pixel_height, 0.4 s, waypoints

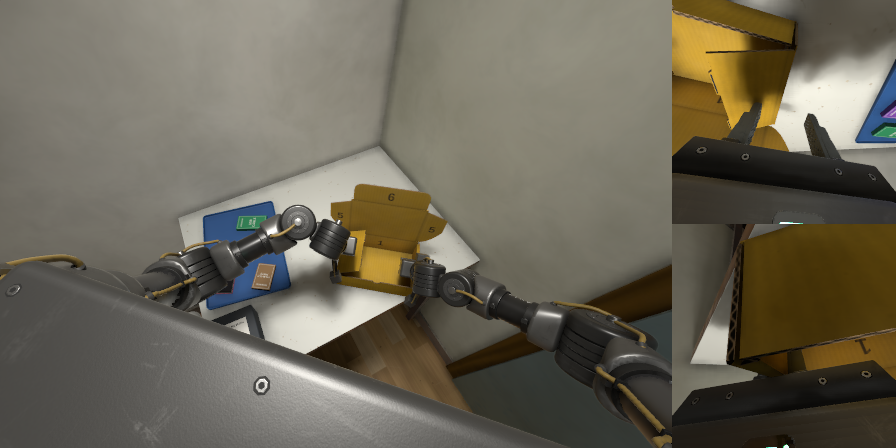R 245 800 390, 11 80 58, -98 0 19, 9. L 6 721 408, 9 90 43, -98 1 19, 61. Base. Head 18 56. Camera 826, 0 83 56, 100 0 0

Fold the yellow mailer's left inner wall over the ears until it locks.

R413263024502500500491 L339246105500500501501 B500500500 E499500
